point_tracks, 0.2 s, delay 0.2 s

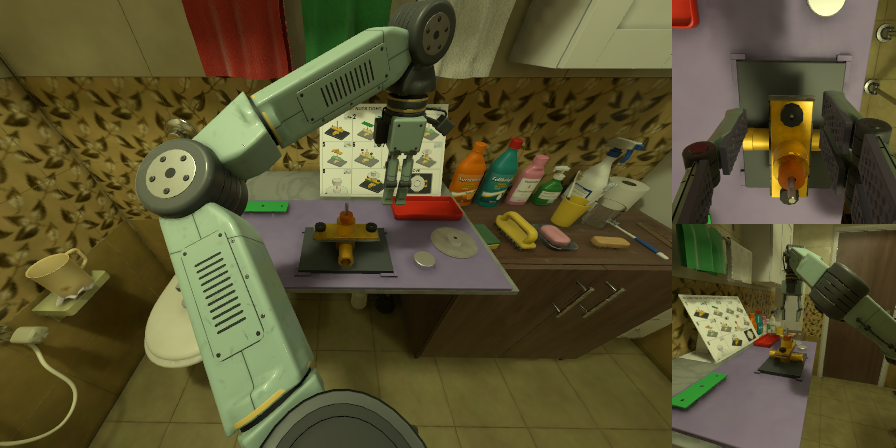R 116 -74 469, 1 76 65, 0 65 -76, 52. Base. Camera 439, 0 -76 -65
0: (400.9, 128.0, 0.390)
1: (387.4, 178.8, 0.496)
2: (393.8, 197.1, 0.441)
base: (0.000, 0.000, 0.000)

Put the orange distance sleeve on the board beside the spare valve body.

0: (358.1, 130.0, 0.385)
1: (353.3, 181.2, 0.490)
2: (355.6, 199.8, 0.435)
